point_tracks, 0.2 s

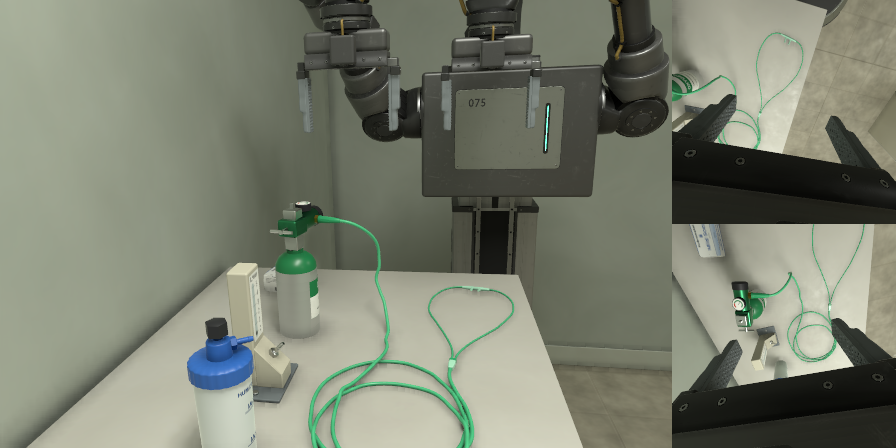R 20 -142 736, 4 96 26, 98 1 -20, 110. L 231 -156 796, 4 96 26, 98 1 -20, 110. Camera 1229, -4 -96 -26
0: (345.9, 31.2, 0.705)
1: (304.3, 123.0, 0.749)
2: (395.5, 120.4, 0.723)
10: (489.9, 36.4, 0.764)
11: (532.3, 118.7, 0.783)
12: (443.5, 121.2, 0.809)

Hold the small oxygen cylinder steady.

0: (345.9, 32.9, 0.705)
1: (317.9, 124.2, 0.746)
2: (381.0, 122.4, 0.728)
10: (489.0, 38.0, 0.765)
11: (531.5, 120.2, 0.783)
12: (442.7, 122.7, 0.809)
